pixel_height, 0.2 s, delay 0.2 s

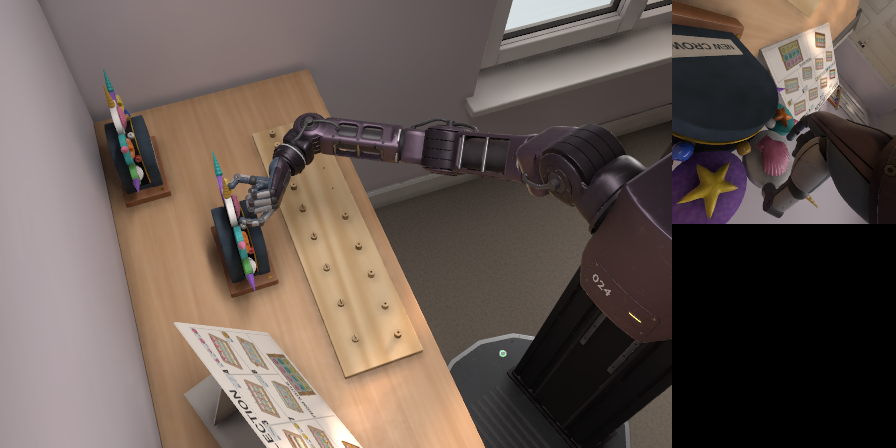R -183 1018 698, -95 0 -32, 31 15 -94, 42, tips 12 2 98, 13 75 97, 5 37 62, -8 33 53, -19 33 48. Base. Camera 1215, 0 84 54, 100 0 0

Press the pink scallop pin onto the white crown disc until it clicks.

R241193197500499500497t500503498i500499500m500500500r500500502l501499502 B500500500
